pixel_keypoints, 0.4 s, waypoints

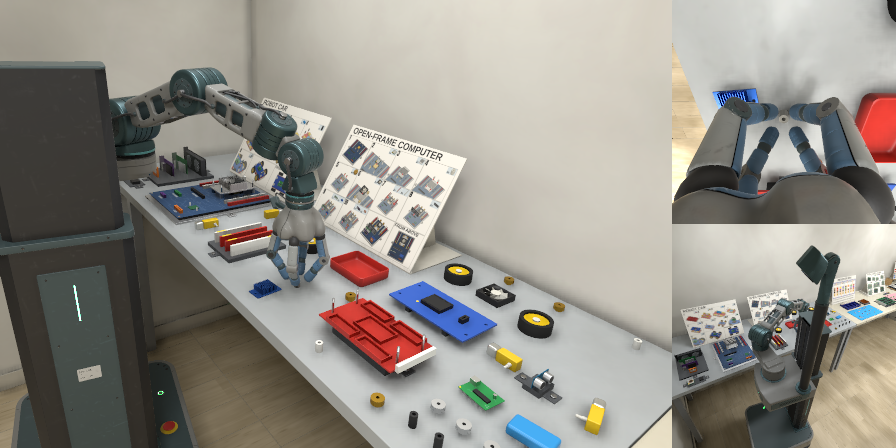R -84 108 1091, -5 92 38, 99 10 -11, 28, tips 0 -24 158, 23 0 158, 0 23 157, -24 0 157. Base. Camera 558, 5 -92 -39

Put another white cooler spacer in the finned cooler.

R462506505448579505473582504t500500500i500500500m500501500r500500500 B500500500
